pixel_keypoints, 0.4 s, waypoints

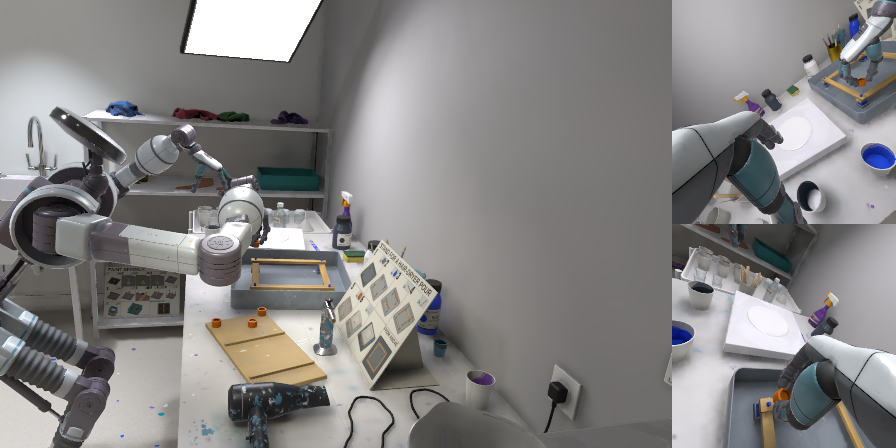R -306 61 1993, -8 96 27, 41 -21 89, 19, tips 22 38 153, 30 77 154, 5 76 155. L -536 -146 2247, -8 96 28, -99 -4 -13, 119, tips 21 14 152, 30 -130 154, 6 -130 154. Base. Camera 1560, 8 -96 -27

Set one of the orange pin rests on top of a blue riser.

R420482504417528508421526501t501512497i500493498m501495498 L375407499358447499391449499 B500500500
